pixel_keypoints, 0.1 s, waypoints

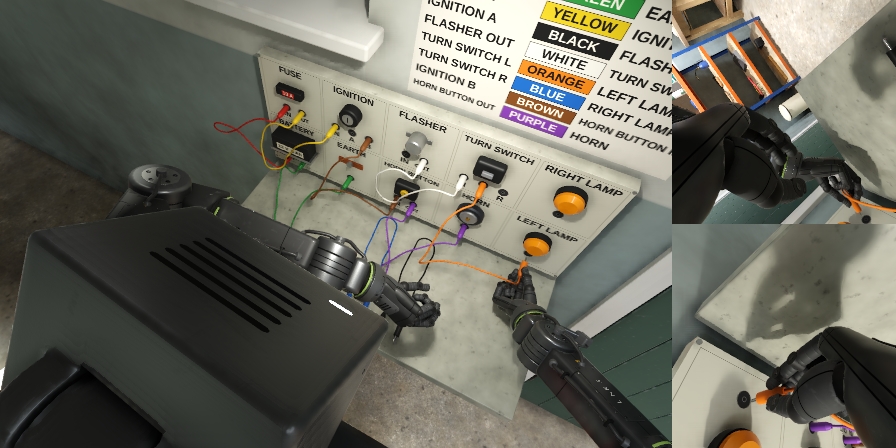R 370 101 874, 29 -82 49, -29 42 86, 3, tips 11 30 105, 20 45 106, 5 47 105, -9 36 47, -18 35 42. L 159 128 758, 82 -15 56, -33 -91 24, 21, tips 12 -22 105, 20 -56 106, 6 -56 105, -8 -34 55, -18 -33 50. Base. Camera 868, -1 -54 -84

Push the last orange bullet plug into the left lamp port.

R678658499685572503680575497t502511497i498493498m500495498r500500500l501499501 L537637501585590501595627499t500501500i500500500m500500500r500500500l500500500 B500500500
